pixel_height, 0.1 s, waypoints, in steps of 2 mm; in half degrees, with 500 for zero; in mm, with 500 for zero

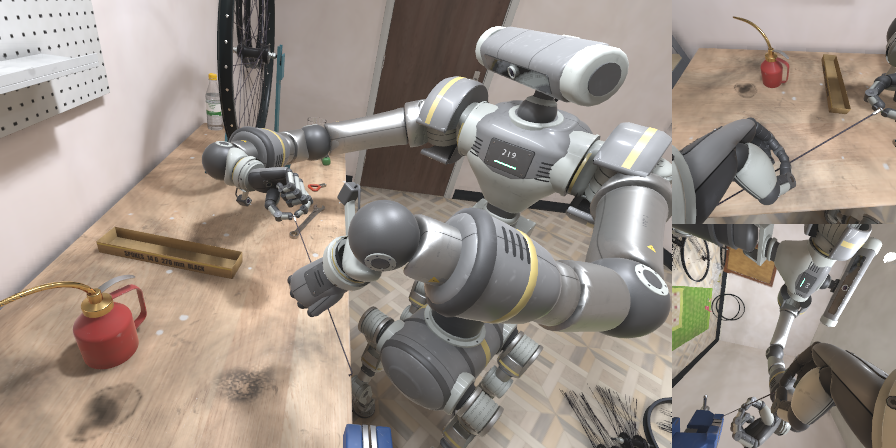R -26 325 510, 37 32 -87, 90 -37 25, 0, tips 14 31 91, 16 45 92, 6 37 57, -8 34 51, -18 33 47. L 23 368 398, 20 74 64, 86 -45 25, 0, tips 14 -33 91, 16 -43 92, 6 -37 57, -8 -34 51, -18 -34 47. Camera 1413, 7 54 84, 99 -13 0

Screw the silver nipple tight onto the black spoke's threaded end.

R293216545535531412500t500503499i500497499m500500501r500500500l500500500 L317283523499500500500t501498499i501503498m500500500r500500500l500500500
